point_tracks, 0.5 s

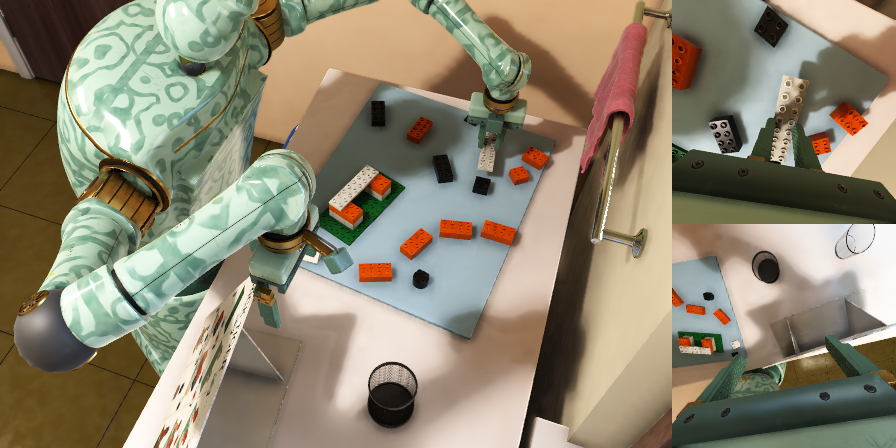R -62 81 945, 2 58 82, -38 76 -53, 110. L 331 -175 1487, 3 58 82, 97 19 -17, 25. Base. Camera 1868, -2 -58 -82
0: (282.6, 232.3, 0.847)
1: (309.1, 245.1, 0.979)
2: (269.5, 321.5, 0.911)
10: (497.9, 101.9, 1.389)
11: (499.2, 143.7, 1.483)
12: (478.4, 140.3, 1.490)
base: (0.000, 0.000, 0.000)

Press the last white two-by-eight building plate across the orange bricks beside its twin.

0: (282.5, 232.3, 0.847)
1: (309.0, 245.1, 0.979)
2: (269.4, 321.5, 0.911)
10: (449.5, 112.9, 1.337)
11: (447.4, 155.1, 1.433)
12: (438.3, 152.3, 1.438)
